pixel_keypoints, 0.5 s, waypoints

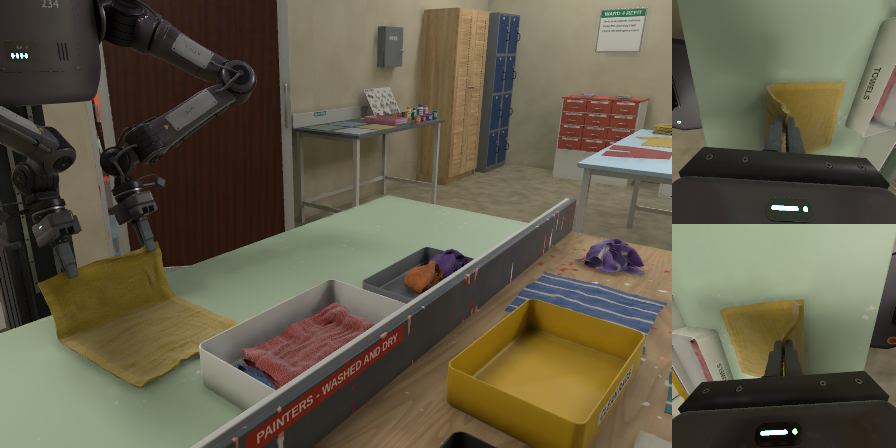R -548 101 1060, 34 94 2, -70 23 68, 3. L -435 54 1194, 34 94 3, 71 -23 -67, 5. Base. Camera 562, 0 -95 -31

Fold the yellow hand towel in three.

R213504518234584520229586524 L293474517311544523307547519 B500500500
